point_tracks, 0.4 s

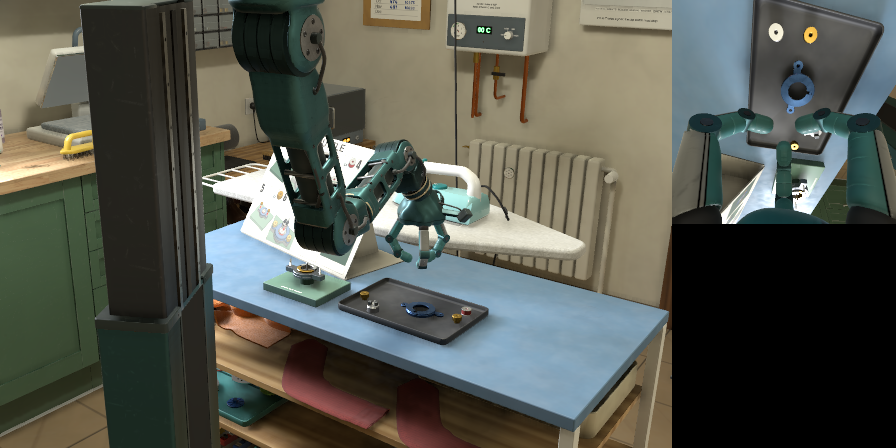R 169 82 1595, -1 95 33, -84 17 -51, 29, tips 0 -22 137, 20 11 136, -20 11 137. Base. Camera 691, 1 -95 -32
0: (420.3, 207.2, 1.556)
1: (426.9, 260.9, 1.607)
2: (408.2, 265.5, 1.582)
3: (0.000, -0.022, 0.137)
4: (0.020, 0.011, 0.136)
5: (-0.020, 0.011, 0.137)
base: (0.000, 0.000, 0.000)

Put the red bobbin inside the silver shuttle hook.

0: (463.8, 226.3, 1.535)
1: (471.5, 281.2, 1.581)
2: (449.5, 283.9, 1.567)
5: (-0.020, 0.012, 0.136)
